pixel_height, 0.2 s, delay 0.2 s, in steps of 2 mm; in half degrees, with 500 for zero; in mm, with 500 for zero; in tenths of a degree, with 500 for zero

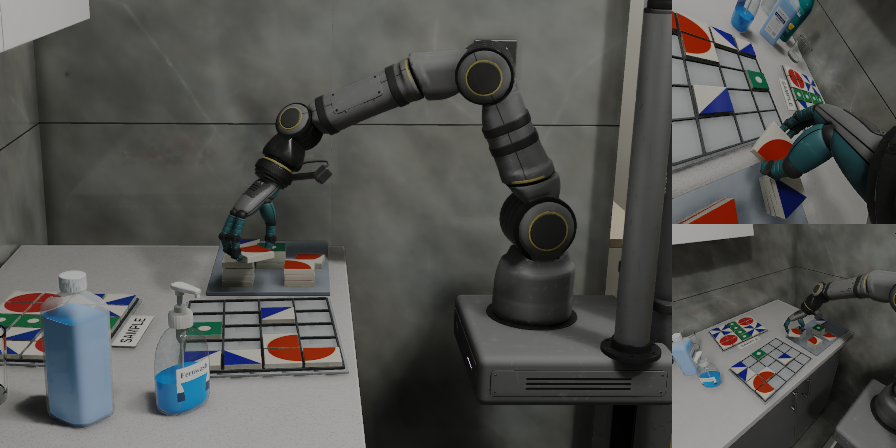R -131 495 1575, 1 100 1, -79 1 -61, 46, tips 13 10 105, 18 69 105, 3 69 105. Base. Camera 1490, 0 27 96, 100 -1 0

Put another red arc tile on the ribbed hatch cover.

R211290480500555501486t500511499i500493499m500495499 B500500500
